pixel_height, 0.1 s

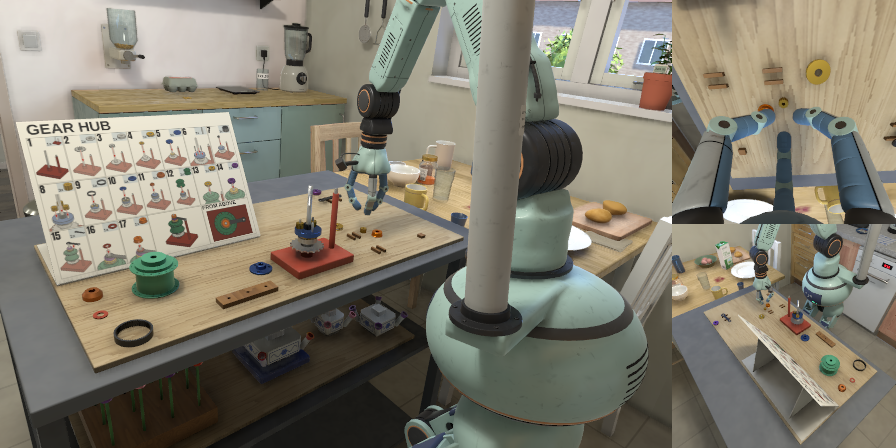R 105 386 1045, 0 100 0, -10 0 100, 25, tips 0 -20 146, 18 10 147, -17 10 146. Base. Camera 466, 3 39 92, 100 -8 0

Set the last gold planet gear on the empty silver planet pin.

R365206078500500500500t500500500i500500500m500500500 B500500500
